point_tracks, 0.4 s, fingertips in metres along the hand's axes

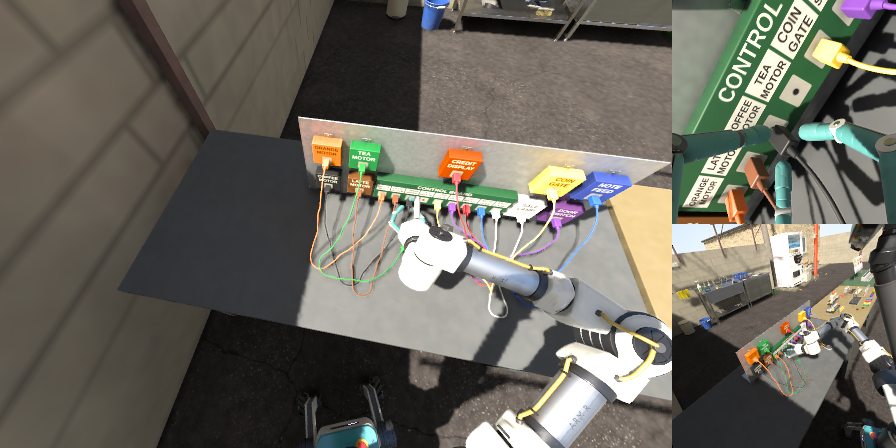R 235 -58 778, 17 -54 82, -7 83 56, 31, tips 0 -20 199, 19 11 200, -20 11 199. Base. Camera 744, 0 -46 -89
0: (412.1, 225.3, 0.679)
1: (410.6, 197.7, 0.764)
2: (406.8, 211.5, 0.792)
3 thumb: (0.000, -0.020, 0.199)
4 index: (0.019, 0.011, 0.200)
5 middle: (-0.020, 0.011, 0.199)
base: (0.000, 0.000, 0.000)

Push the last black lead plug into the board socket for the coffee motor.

0: (410.3, 235.1, 0.686)
1: (410.1, 203.4, 0.760)
2: (406.0, 215.9, 0.793)
3 thumb: (0.000, -0.022, 0.199)
5 middle: (-0.019, 0.011, 0.200)
